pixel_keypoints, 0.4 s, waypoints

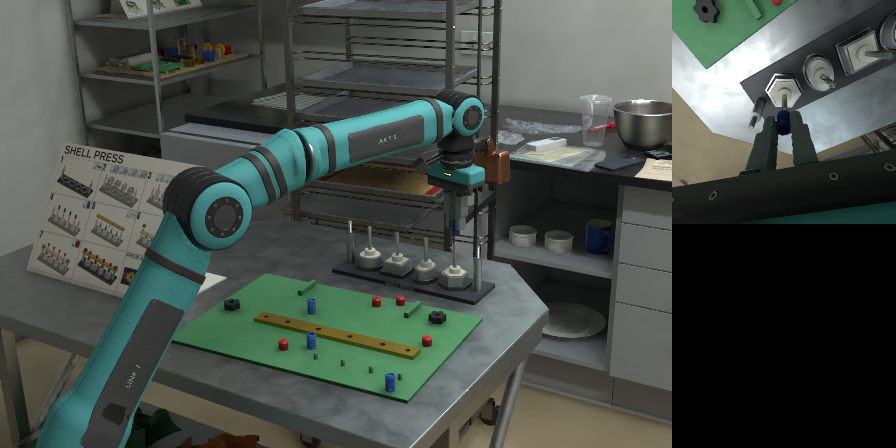R 240 -3 1859, 3 94 35, -66 -24 71, 15. Camera 799, -3 -94 -35

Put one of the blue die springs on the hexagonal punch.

R618425505621512507614508501
